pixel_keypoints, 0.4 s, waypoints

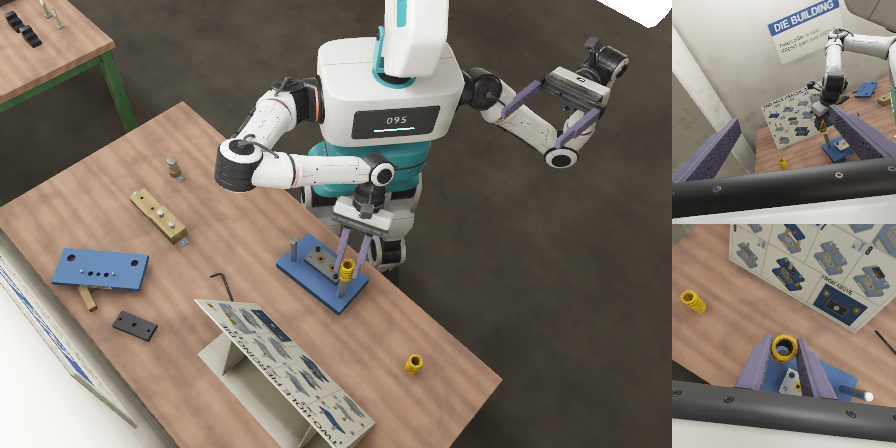R 26 106 1240, -24 87 44, -94 -33 13, 34. L 417 -208 1109, -76 59 -26, -62 -55 56, 128. Base. Camera 1283, 7 -54 -84

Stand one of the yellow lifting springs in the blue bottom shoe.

R519516534511580534502577531 L731308500667330500724377500 B500500500
